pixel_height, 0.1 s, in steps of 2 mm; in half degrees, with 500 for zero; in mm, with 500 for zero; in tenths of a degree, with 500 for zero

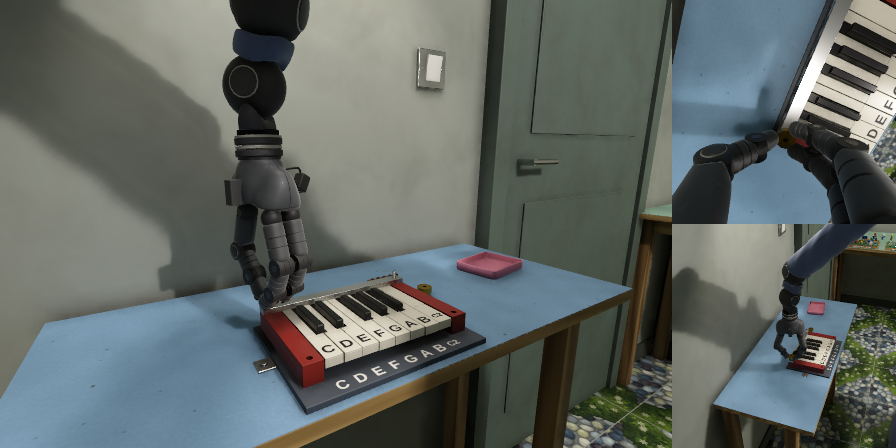R -96 180 449, 1 100 -1, 74 -1 -67, 12, tips 0 -19 176, 15 15 177, -15 15 177. Base. Camera 1047, 0 20 98, 100 1 0

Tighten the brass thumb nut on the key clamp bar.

R269287434501550499488t500515494i500489496m500490496 B500500500
